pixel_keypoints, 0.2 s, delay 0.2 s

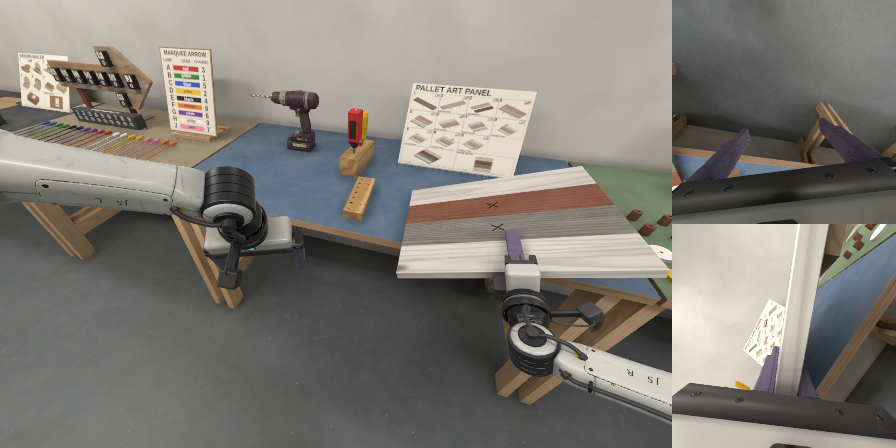R 391 36 597, 35 -60 72, 33 80 50, 19. L -143 88 561, -4 47 88, -99 8 -9, 128. Base. Head 0 40. Camera 515, 0 -76 -64

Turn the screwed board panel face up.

R633594594634529579632538567 L417528497393567497467557498 B500500500 E500500
